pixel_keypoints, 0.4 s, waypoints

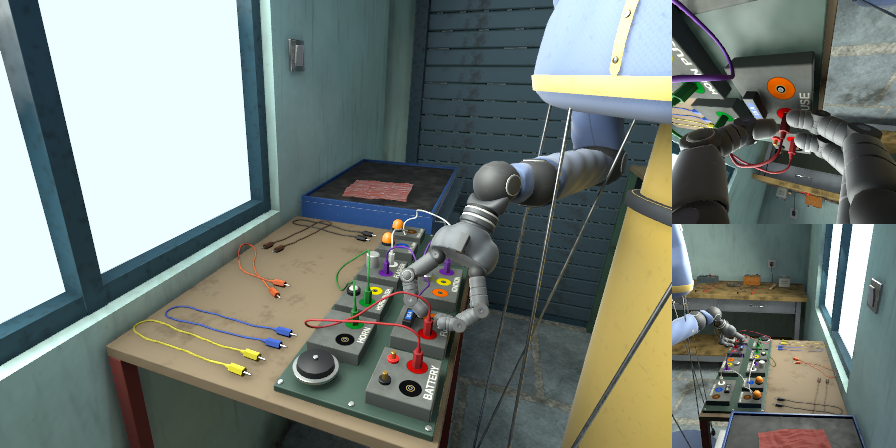R 159 164 678, -45 89 -6, 80 38 -47, 15, tips 0 -19 160, 15 12 159, -15 24 161. Base. Camera 453, 1 -93 -36

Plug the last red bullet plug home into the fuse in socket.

R606527449582628481606639472t500498500i500508501m500496499 B500500500
